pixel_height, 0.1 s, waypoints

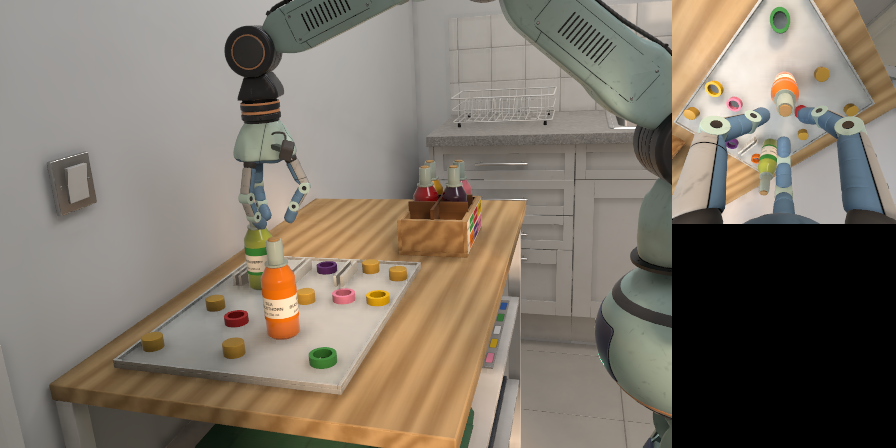R -122 267 1000, 0 100 1, -100 0 5, 38, tips 0 -27 146, 23 13 147, -24 13 147. Base. Camera 478, -2 28 96, 100 8 0

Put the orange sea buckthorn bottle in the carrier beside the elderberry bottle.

R271222199500500501499t500500500i500499500m501500499 B501501500
